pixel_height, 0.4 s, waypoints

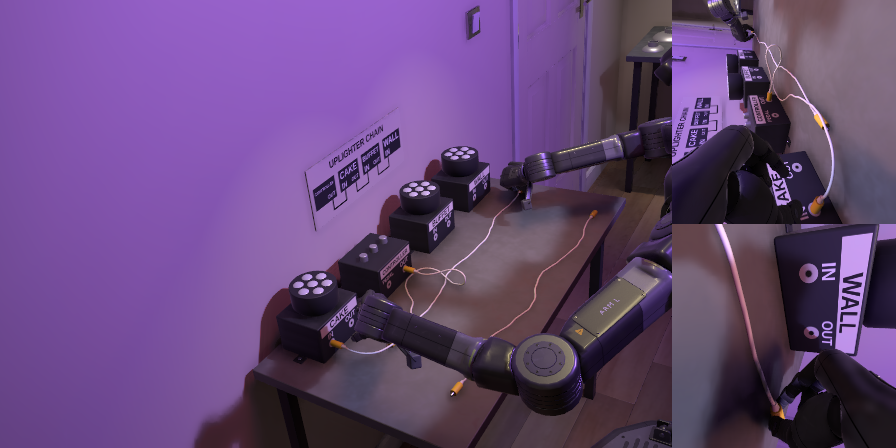R 417 948 1787, 40 70 59, -83 0 56, 1, tips 15 35 124, 16 58 127, 6 44 68, -10 40 60, -21 39 54. L -71 867 1102, -58 70 42, -59 0 -81, 15, tips 15 -26 124, 15 -68 125, 6 -43 74, -10 -40 66, -22 -39 60. Base. Camera 962, -7 48 87, 99 14 0

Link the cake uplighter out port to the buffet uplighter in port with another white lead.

R526172082500500500499t501507498i501490497m500500497r500502497l500501498 L375321094499473500501t500500500i500501500m500500500r500500500l500500500 B500500500
